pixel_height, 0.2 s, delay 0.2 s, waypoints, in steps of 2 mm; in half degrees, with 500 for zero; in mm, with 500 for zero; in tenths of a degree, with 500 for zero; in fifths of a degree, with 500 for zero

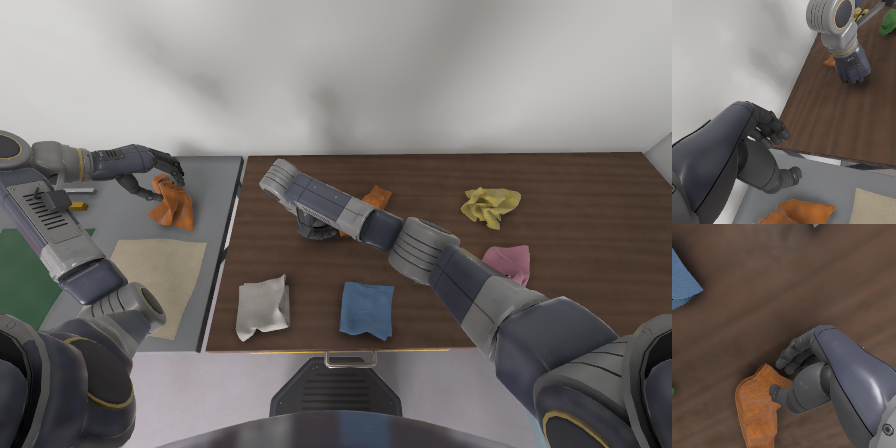R -1 629 391, 78 56 28, -52 83 -19, 23, tips 15 28 124, 21 65 126, 4 66 125, -13 66 122, -28 68 110. L -370 468 391, 19 97 15, -75 25 -61, 40, tips 15 -19 125, 21 -74 126, 4 -75 125, -12 -75 122, -28 -77 109. Base. Head 0 57. Camera 1470, 0 84 54, 100 0 0

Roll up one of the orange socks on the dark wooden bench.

R332225423498500506499t500500500i500501500m500500500r500500500l500500500 L167187501500500500499t500500500i500500500m500501500r500499500l500499500 B499500500
